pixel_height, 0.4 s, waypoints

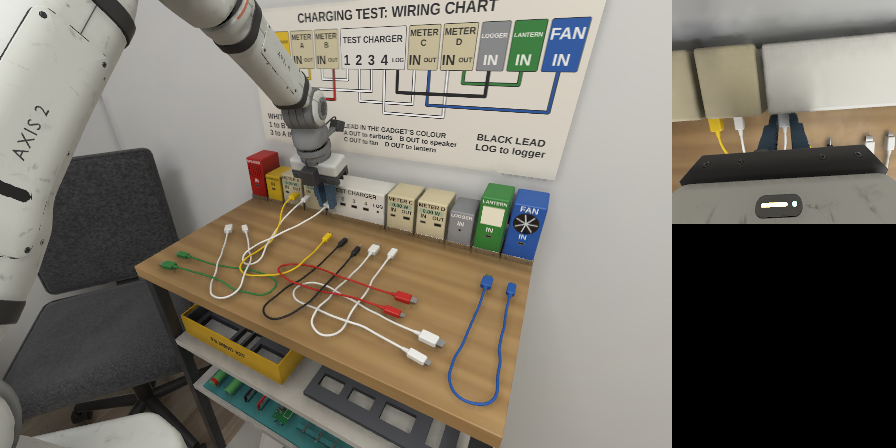R -36 347 706, 13 97 22, 87 0 -50, 16. Base. Camera 398, -2 50 87, 100 5 0

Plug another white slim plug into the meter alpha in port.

R326201051500500500515 B500500500
